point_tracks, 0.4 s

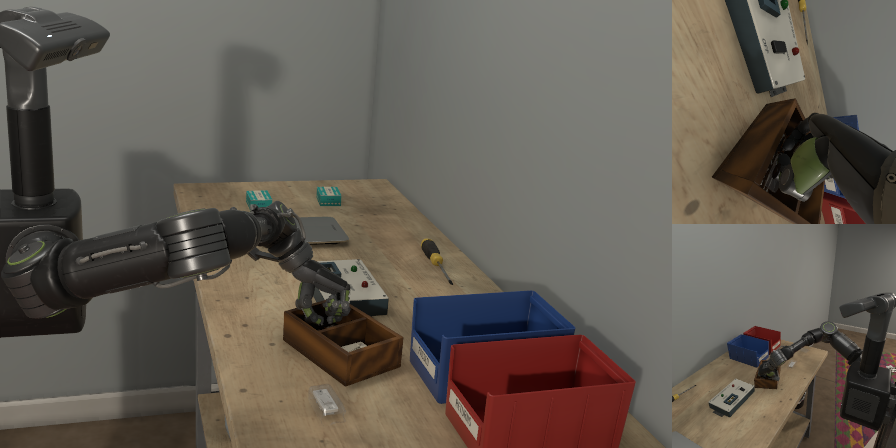R -18 186 1485, 4 99 -10, 88 1 47, 2, tips 19 38 97, 21 63 97, 7 50 71, -12 46 64, -26 44 58. Camera 727, 6 -94 -35
0: (322.8, 259.1, 1.497)
1: (320.0, 324.8, 1.480)
2: (330.8, 324.2, 1.490)
3: (0.019, 0.038, 0.097)
4: (0.021, 0.063, 0.097)
5: (0.007, 0.050, 0.071)
6: (-0.012, 0.046, 0.064)
7: (-0.026, 0.044, 0.058)

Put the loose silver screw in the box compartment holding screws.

0: (321.5, 222.5, 1.469)
1: (318.7, 289.0, 1.452)
2: (329.6, 288.7, 1.462)
3: (0.019, 0.038, 0.098)
5: (0.007, 0.050, 0.070)
7: (-0.026, 0.043, 0.058)
